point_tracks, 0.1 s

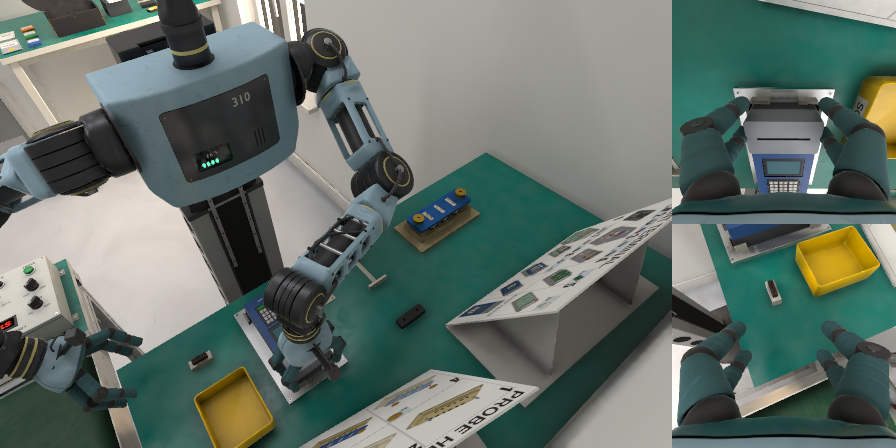R -367 258 701, 69 36 62, 24 70 -67, 78, tips 19 -47 131, 19 47 131, -19 47 131, -19 -47 131. L -46 250 719, 5 67 74, -81 46 -37, 71, tips 18 44 131, 19 -44 131, -19 -47 131, -19 47 131. Base. Camera 741, -6 -68 -73
0: (47.8, 359.6, 0.626)
1: (128.8, 344.8, 0.734)
2: (122.4, 397.6, 0.668)
3: (0.019, -0.047, 0.131)
4: (0.019, 0.047, 0.131)
5: (-0.019, 0.047, 0.131)
6: (-0.019, -0.047, 0.131)
10: (302.3, 330.4, 0.630)
11: (288.0, 377.3, 0.702)
12: (330.2, 347.4, 0.736)
13: (0.018, 0.044, 0.131)
14: (0.019, -0.044, 0.131)
15: (-0.019, -0.047, 0.131)
16: (-0.019, 0.047, 0.131)
base: (0.000, 0.000, 0.000)

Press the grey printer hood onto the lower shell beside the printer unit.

0: (47.9, 360.4, 0.625)
1: (128.9, 345.4, 0.733)
2: (122.5, 398.5, 0.667)
5: (-0.019, 0.046, 0.131)
10: (301.9, 329.7, 0.630)
11: (281.3, 381.8, 0.696)
12: (336.3, 342.8, 0.740)
13: (0.018, 0.063, 0.131)
14: (0.019, -0.063, 0.131)
15: (-0.019, -0.020, 0.134)
16: (-0.019, 0.020, 0.134)
